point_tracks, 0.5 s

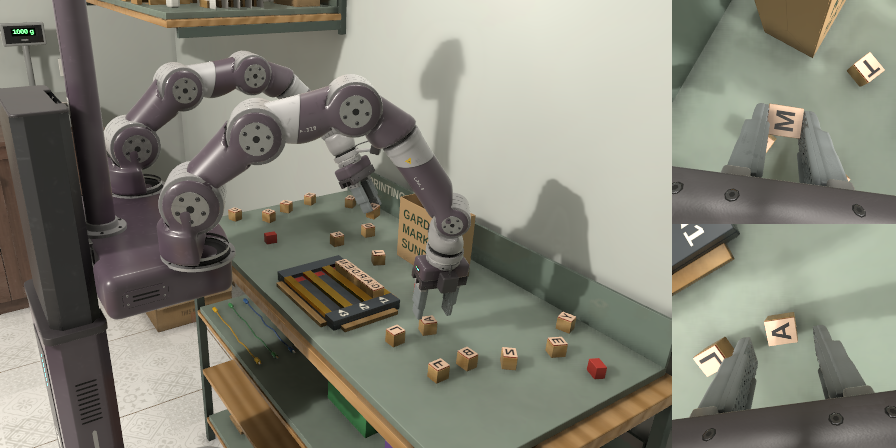R 193 169 1235, -7 83 55, 96 -9 25, 52. L 91 -50 1615, 44 88 17, -60 43 -67, 29. Base. Camera 1526, 2 -92 -40
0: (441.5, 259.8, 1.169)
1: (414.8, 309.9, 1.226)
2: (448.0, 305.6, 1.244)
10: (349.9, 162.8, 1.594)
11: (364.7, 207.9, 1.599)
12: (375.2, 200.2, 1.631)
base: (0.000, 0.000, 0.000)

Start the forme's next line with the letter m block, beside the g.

0: (441.5, 259.8, 1.169)
1: (414.8, 309.9, 1.226)
2: (448.0, 305.5, 1.244)
10: (344.3, 179.7, 1.466)
11: (358.5, 228.4, 1.467)
12: (364.6, 225.8, 1.479)
